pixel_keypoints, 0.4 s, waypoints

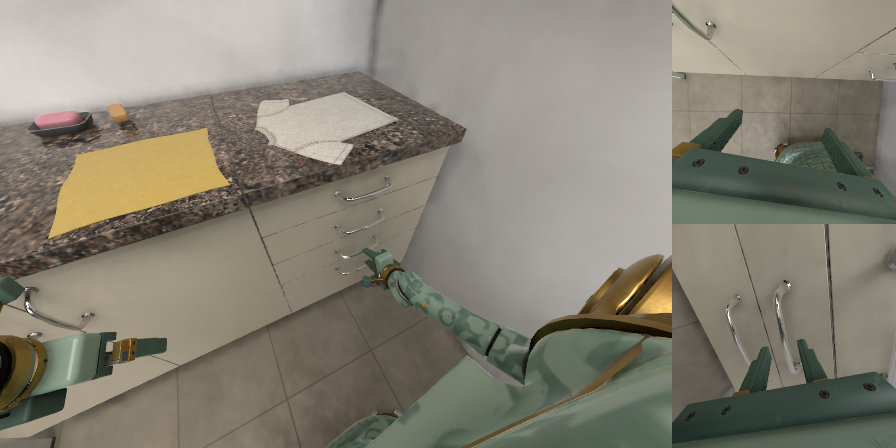R 107 112 762, -39 -28 88, -22 -90 -38, 38. L -324 195 325, -8 41 91, 96 -20 17, 110. Base. Head -31 49. Camera 700, 0 -66 -75

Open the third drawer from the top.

R540561570524549560521529562 L176723499 B500500500
